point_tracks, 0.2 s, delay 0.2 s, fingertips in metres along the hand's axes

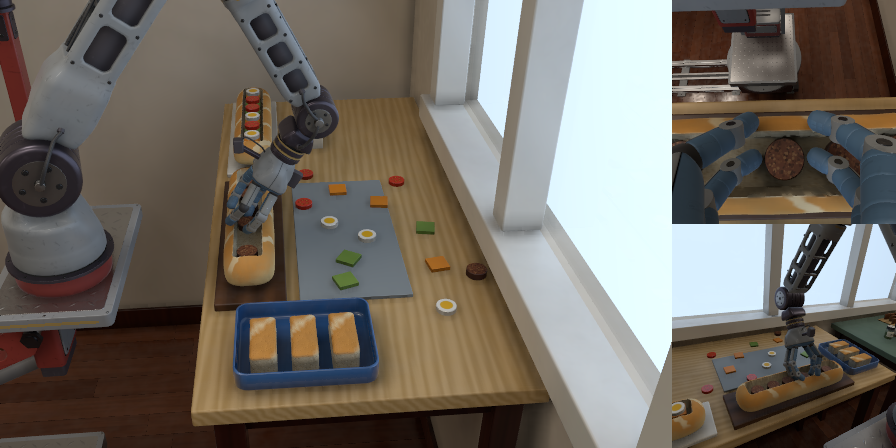R -180 -18 1340, -57 72 40, -9 -53 84, 40, tips 18 -28 147, 18 28 146, -18 29 147, -18 -28 146. Base. Camera 779, 0 -84 -54
0: (273.7, 166.2, 1.293)
1: (239.4, 222.2, 1.315)
2: (240.2, 205.5, 1.366)
3 thumb: (0.018, -0.028, 0.147)
4 index: (0.018, 0.028, 0.146)
5 middle: (-0.018, 0.029, 0.147)
6 ring: (-0.018, -0.028, 0.146)
base: (0.000, 0.000, 0.000)

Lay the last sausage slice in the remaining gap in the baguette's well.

0: (273.5, 162.8, 1.289)
1: (239.2, 219.2, 1.311)
2: (240.0, 202.4, 1.362)
5 middle: (-0.018, 0.030, 0.147)
6 ring: (-0.018, -0.029, 0.146)
